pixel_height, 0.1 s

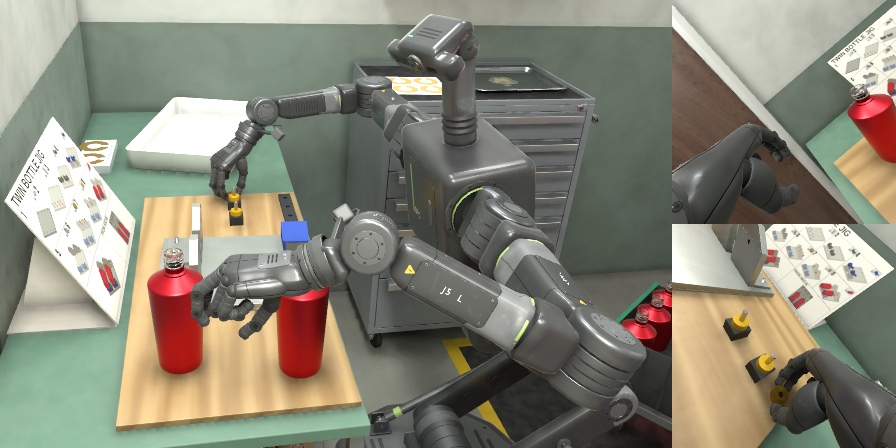R -233 733 1553, 0 100 0, -78 0 -62, 23, tips 15 25 124, 24 64 125, 6 63 126, -10 40 66, -21 39 59. L -118 523 718, -42 91 -1, 91 42 2, 40, tips 15 -19 124, 24 -75 126, 7 -74 125, -10 -40 66, -21 -39 59. Base. Camera 762, 2 46 89, 100 -5 0

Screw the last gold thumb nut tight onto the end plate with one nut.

R230192029500500500497t500503500i499499500m500497499r500500499l500500500 L225321239500500500500t500500500i500500499m500500500r500500499l501500500 B500500500
